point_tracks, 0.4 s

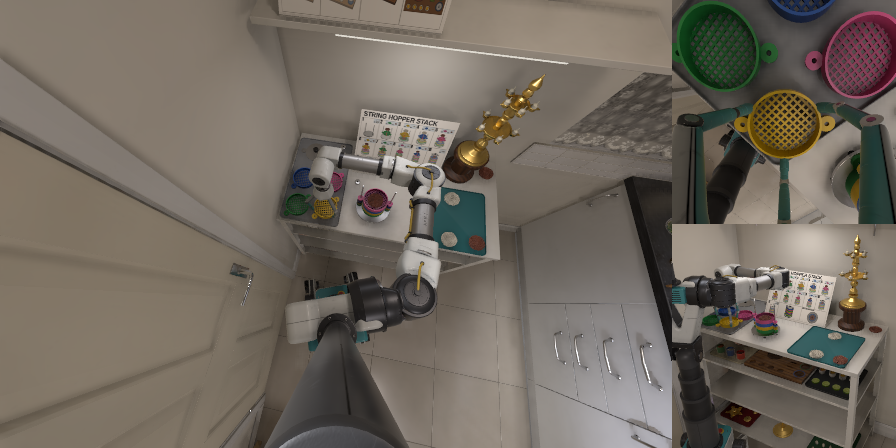R -50 -82 1062, 1 33 94, 99 -16 5, 105, tips 0 -57 199, 51 30 199, -51 30 199. Base. Camera 1017, 0 -33 -94
0: (323.0, 194.2, 0.949)
1: (311.4, 207.8, 1.059)
2: (337.4, 203.7, 1.065)
3: (0.000, -0.057, 0.199)
4: (0.051, 0.030, 0.199)
5: (-0.051, 0.030, 0.199)
base: (0.000, 0.000, 0.000)

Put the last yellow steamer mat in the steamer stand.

0: (326.9, 181.3, 0.847)
1: (315.2, 196.4, 0.959)
2: (340.7, 194.3, 0.962)
3: (0.000, -0.033, 0.197)
4: (0.019, 0.011, 0.195)
5: (-0.017, 0.010, 0.194)
